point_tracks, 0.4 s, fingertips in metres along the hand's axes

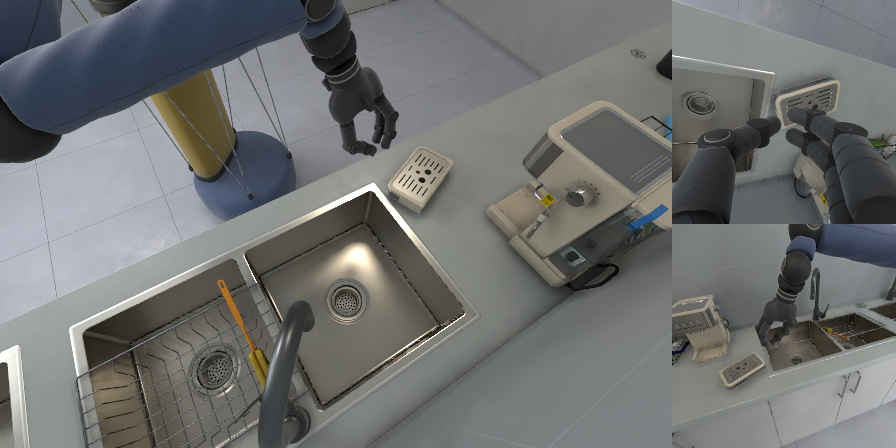R 87 -179 677, 40 44 81, 71 -70 3, 6, tips 0 -15 176, 15 13 178, -15 13 178. Camera 1485, 2 -48 -87
0: (356.0, 100.8, 0.580)
1: (370.2, 146.2, 0.676)
2: (378.6, 138.1, 0.677)
3 thumb: (0.000, -0.015, 0.176)
4 index: (0.015, 0.013, 0.178)
5 middle: (-0.015, 0.013, 0.178)

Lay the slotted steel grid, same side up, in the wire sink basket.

0: (384.9, 97.8, 0.598)
1: (393.1, 146.1, 0.689)
2: (402.3, 139.1, 0.690)
3 thumb: (0.000, -0.016, 0.176)
4 index: (0.015, 0.014, 0.178)
5 middle: (-0.015, 0.014, 0.178)
